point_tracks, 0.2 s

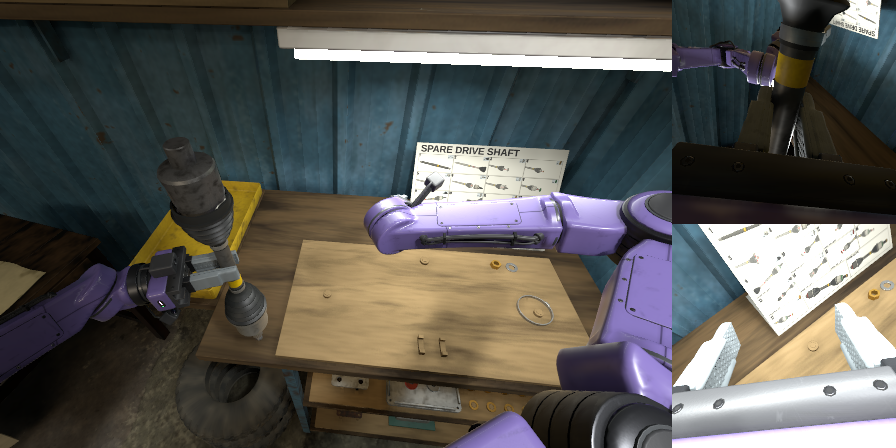R 194 -28 672, 49 -15 86, 80 47 -37, 94. L -184 73 525, 97 -19 17, -25 -69 68, 25. Base. Head -23 45. Camera 713, 0 -71 -71
0: (406.1, 218.0, 0.569)
1: (399.2, 199.4, 0.693)
2: (445.2, 222.5, 0.651)
10: (156.9, 279.7, 0.505)
11: (229.8, 255.1, 0.540)
12: (230.1, 275.0, 0.510)
base: (0.000, 0.000, 0.000)
head: (-0.409, 0.785)

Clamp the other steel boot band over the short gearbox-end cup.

0: (432.1, 235.1, 0.591)
1: (427.2, 216.4, 0.715)
2: (471.5, 242.6, 0.663)
10: (156.7, 279.9, 0.504)
11: (229.7, 257.2, 0.536)
12: (229.9, 272.7, 0.512)
head: (-0.407, 0.785)
